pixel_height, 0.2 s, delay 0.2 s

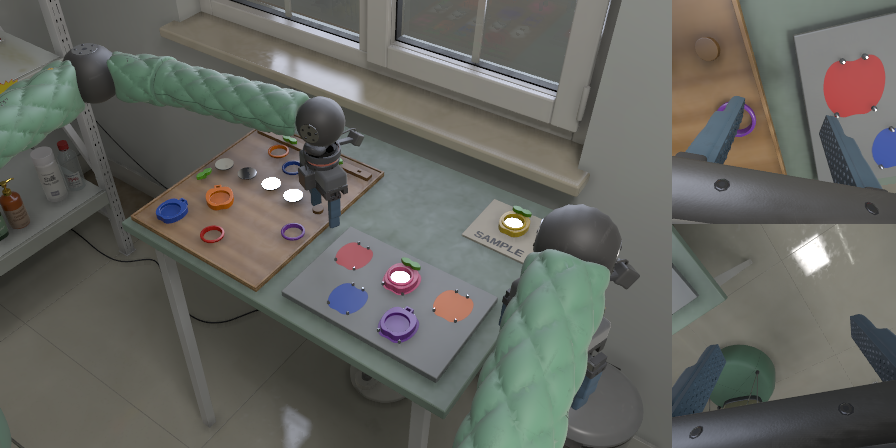R 241 726 529, 0 100 0, 57 0 -82, 110. L -43 906 1040, 0 100 0, 47 0 -88, 67. Camera 995, -2 67 74, 100 2 0

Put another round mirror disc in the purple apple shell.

R540364269500500500500 L300182086500519501500
